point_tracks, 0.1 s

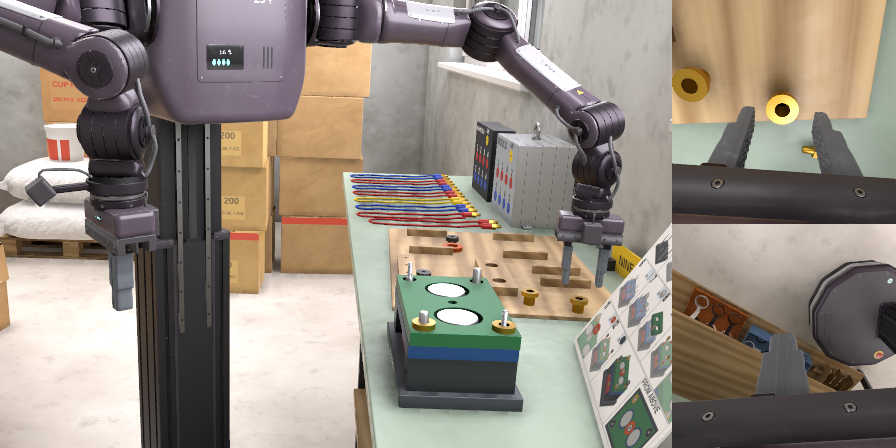R -263 92 882, -3 97 25, -60 -22 77, 0. L 453 100 1319, -3 97 26, 98 8 -16, 48. Base. Camera 491, 3 -97 -26
0: (117.0, 203.2, 0.852)
1: (124.5, 300.7, 0.875)
2: (118.4, 295.8, 0.890)
10: (589.4, 214.2, 1.289)
11: (600.5, 279.2, 1.314)
12: (562.1, 275.8, 1.325)
base: (0.000, 0.000, 0.000)

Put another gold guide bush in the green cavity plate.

0: (116.9, 203.2, 0.852)
1: (124.4, 300.7, 0.874)
2: (118.3, 295.7, 0.890)
10: (589.6, 214.5, 1.287)
11: (600.8, 279.5, 1.312)
12: (562.3, 276.2, 1.323)
